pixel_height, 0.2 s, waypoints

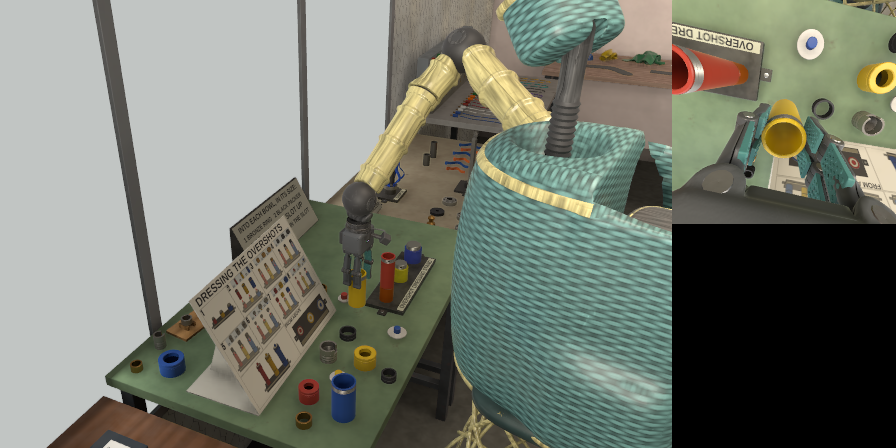R 60 923 1426, 0 100 1, -50 0 -87, 45. Base. Camera 1064, 0 47 88, 100 0 0

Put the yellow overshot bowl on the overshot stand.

R351262151500492500491 B500500500
